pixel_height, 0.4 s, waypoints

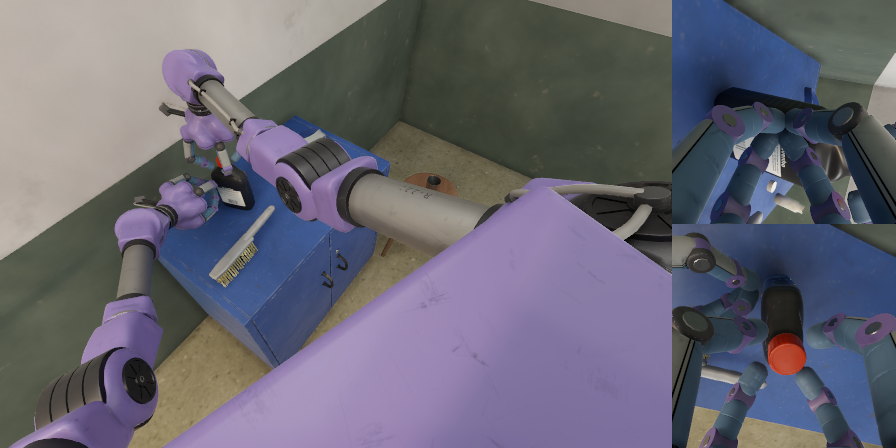R -312 644 660, -6 99 9, 86 1 50, 47, tips 0 -33 178, 33 8 178, -4 34 177, -33 -4 177. L -366 728 632, 23 45 86, -60 -63 49, 8, tips 0 13 178, 12 1 178, 5 -14 179, -8 -2 177. Camera 839, 0 82 57, 100 0 0

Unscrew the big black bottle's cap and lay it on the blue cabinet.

R222158197495563505503t500498501i501493501m504501501r498503501 L208187111500500500492t500498498i497498498m500504498r500502500
